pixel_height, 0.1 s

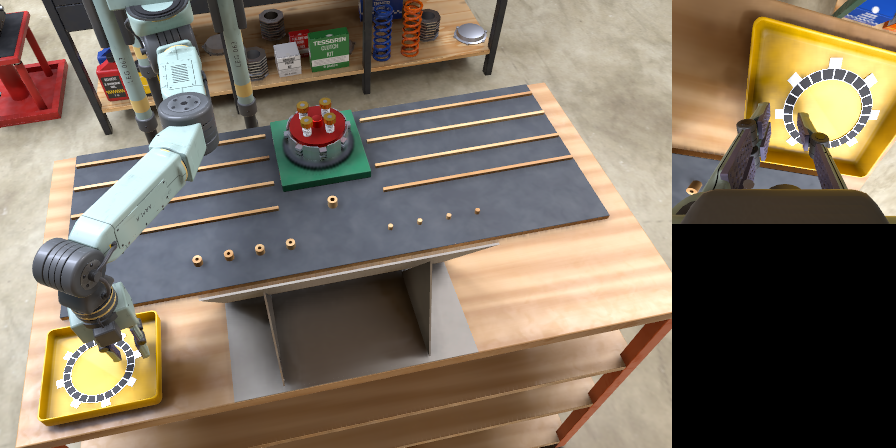R -378 886 431, 0 100 0, -92 0 -40, 33. Base. Camera 926, -2 79 61, 100 3 0

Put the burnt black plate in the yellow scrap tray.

R120335072500500500500 B500500500
